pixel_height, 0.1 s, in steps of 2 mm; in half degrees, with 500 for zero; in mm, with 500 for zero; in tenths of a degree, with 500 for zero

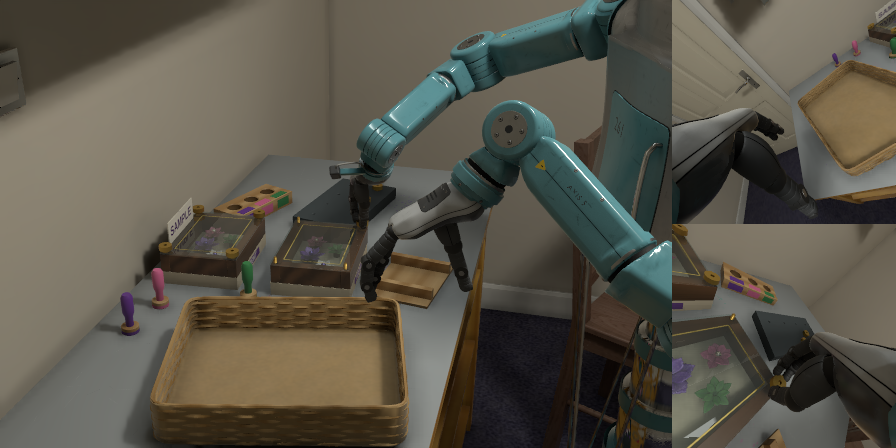R 48 684 1504, 0 100 0, -14 0 99, 16, tips 16 32 124, 25 62 125, 6 65 125. L 98 491 885, 0 100 0, 100 0 8, 96, tips 15 12 123, 21 -106 124, 4 -106 125. Base. Camera 1547, 0 42 91, 100 1 0

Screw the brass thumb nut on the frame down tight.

R361217432500480500501t500500500i499501500m499501500 L418283528500500500500 B500500500
